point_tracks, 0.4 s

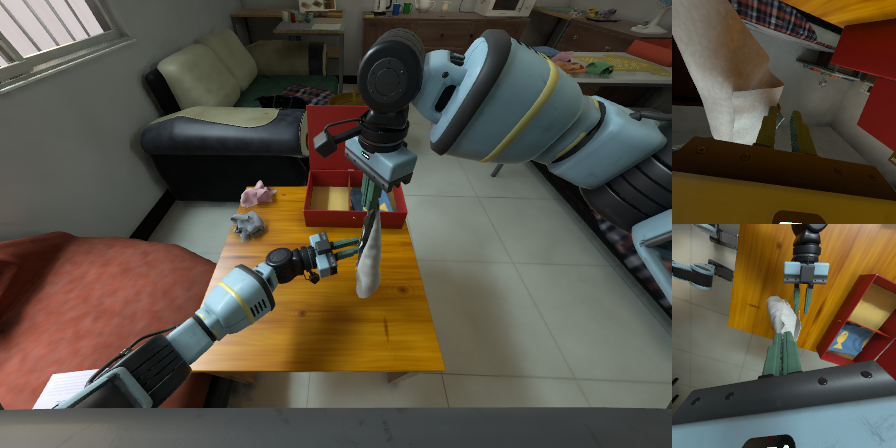R 63 -42 418, -1 64 76, -53 -65 54, 2. L 57 59 623, 95 -23 19, -30 -73 61, 19. Base. Head 0 50. Camera 1226, 0 -64 -77
0: (378.8, 141.2, 0.326)
1: (372.2, 204.2, 0.412)
2: (365.0, 197.2, 0.424)
10: (313.7, 255.7, 0.600)
11: (353.2, 238.9, 0.635)
12: (358.2, 250.0, 0.611)
base: (0.000, 0.000, 0.000)
head: (-0.001, 0.872)

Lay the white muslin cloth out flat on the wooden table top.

0: (378.8, 141.2, 0.326)
1: (371.9, 203.9, 0.412)
2: (365.3, 197.5, 0.423)
10: (313.7, 255.5, 0.599)
11: (353.7, 240.1, 0.632)
12: (357.6, 248.6, 0.613)
